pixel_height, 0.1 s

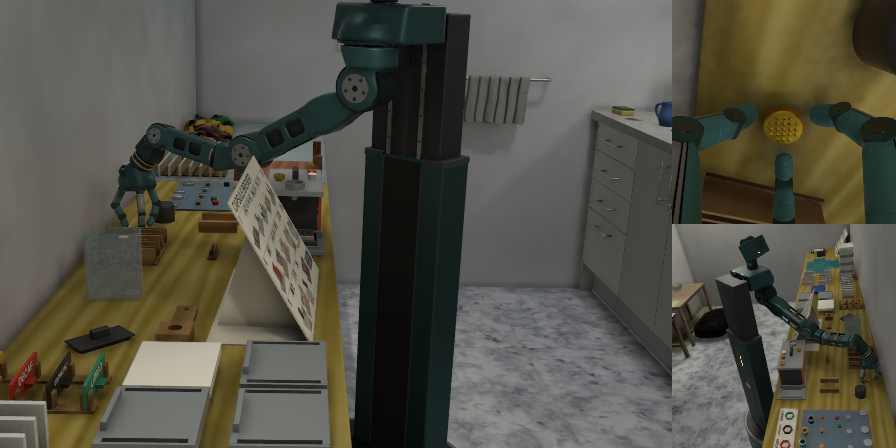R -494 599 2064, 0 100 0, 99 0 -15, 54, tips 0 -35 153, 30 17 153, -31 18 153. Base. Camera 620, 1 27 96, 100 -3 0

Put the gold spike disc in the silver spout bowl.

R138225015500500500499i500500500m500500500 B500500500
